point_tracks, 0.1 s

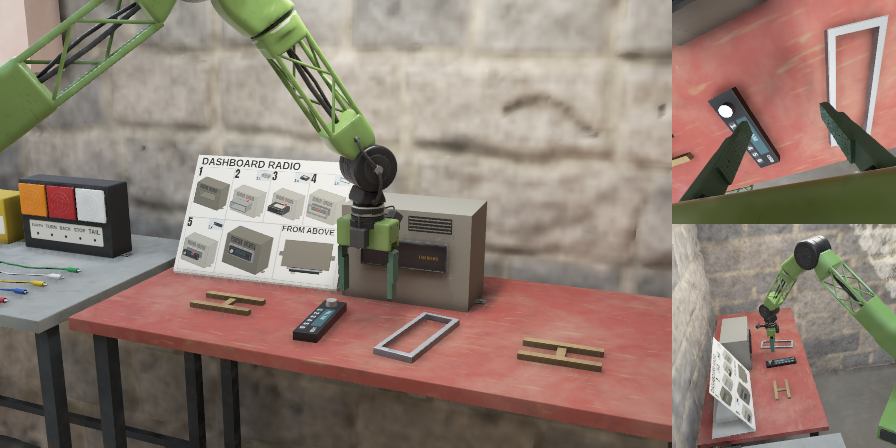R 62 125 1416, 1 97 25, 87 11 -48, 92. Base. Camera 550, -1 -97 -25
0: (366.7, 227.6, 1.386)
1: (341.6, 282.8, 1.443)
2: (392.7, 291.7, 1.389)
base: (0.000, 0.000, 0.000)

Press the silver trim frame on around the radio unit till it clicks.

0: (366.5, 227.5, 1.386)
1: (341.4, 282.8, 1.443)
2: (392.5, 291.6, 1.389)
base: (0.028, -0.036, -0.031)
